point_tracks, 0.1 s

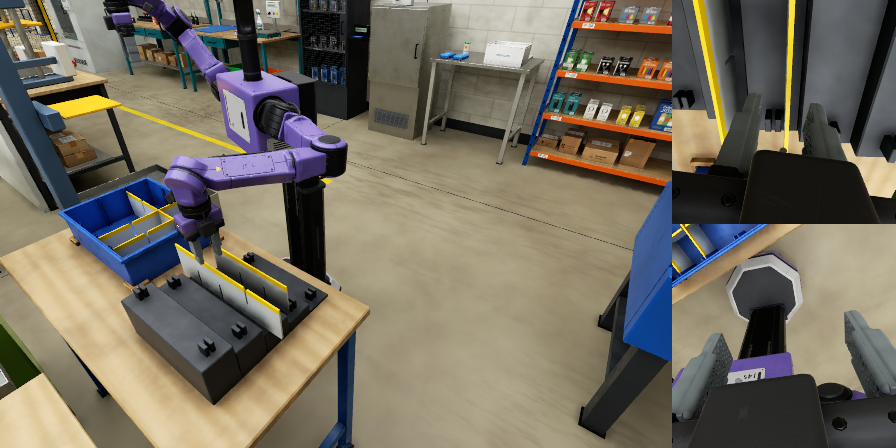R -667 -551 1172, 1 82 57, -57 -47 68, 94. L -312 72 874, 0 82 58, -72 40 -56, 36. Base. Camera 763, -1 -82 -57
0: (118.2, 12.3, 1.103)
1: (134.4, 57.4, 1.133)
2: (128.1, 52.2, 1.211)
10: (196.2, 211.6, 0.805)
11: (196.4, 257.9, 0.858)
12: (217.8, 247.5, 0.890)
base: (0.000, 0.000, 0.000)

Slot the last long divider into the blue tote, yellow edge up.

10: (205.8, 220.3, 0.786)
11: (206.5, 268.0, 0.836)
12: (226.3, 255.7, 0.872)
